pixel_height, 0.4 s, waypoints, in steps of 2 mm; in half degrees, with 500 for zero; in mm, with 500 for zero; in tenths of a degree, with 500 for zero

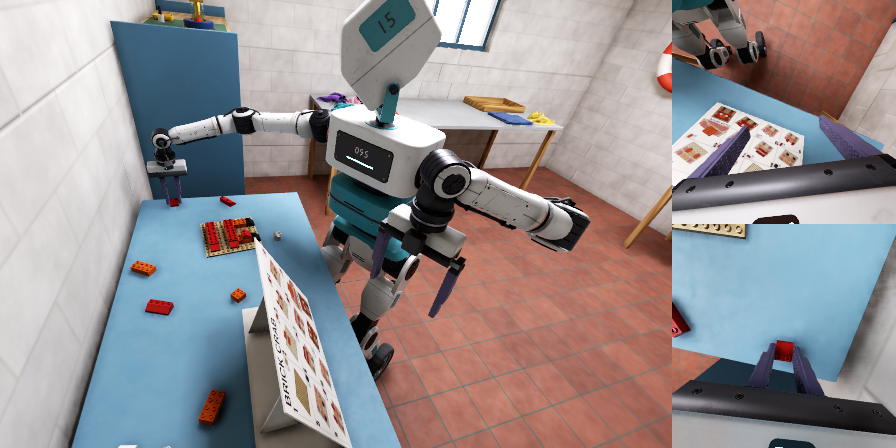R -567 752 1110, 0 100 0, -92 0 -39, 31. L 193 463 448, 0 100 0, 75 0 -66, 128. Base. Camera 1533, 7 58 81, 99 -12 0

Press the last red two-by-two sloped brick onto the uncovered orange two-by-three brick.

R173198394500499500469 L402288535500500500500 B500500500
